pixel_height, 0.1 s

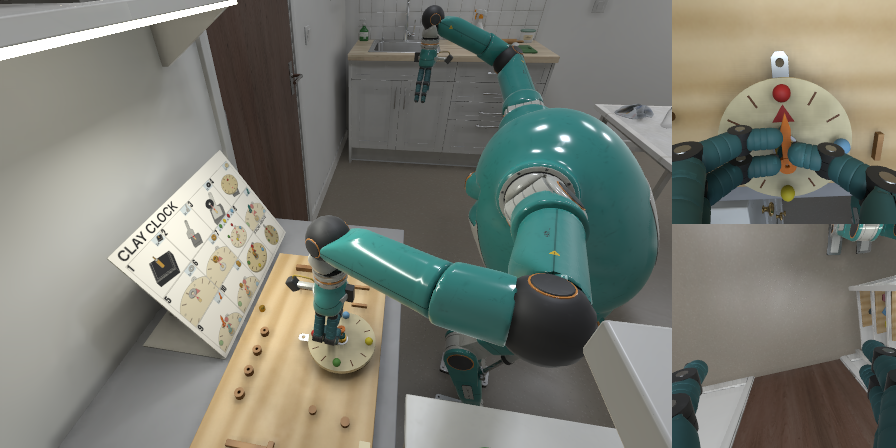R 312 382 1287, 0 100 0, -37 0 -93, 126, tips 0 -75 146, 12 74 147, -12 74 147. L -20 575 409, 0 100 -1, 29 1 96, 4, tips 0 12 129, 12 -9 130, -12 -9 131. Base. Camera 645, -2 61 80, 100 3 0

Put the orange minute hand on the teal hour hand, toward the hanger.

R423091263 L332330066501498500496t500495497i500504498m500503499 B500500500
